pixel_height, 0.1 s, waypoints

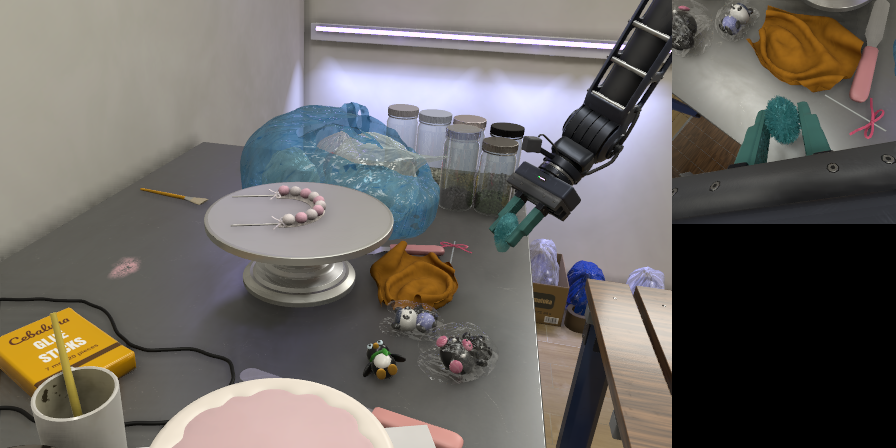R 302 420 901, -63 73 -27, -48 -10 87, 31. Camera 510, 1 42 91, 100 -3 0

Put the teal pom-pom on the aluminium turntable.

R493216126511495501499
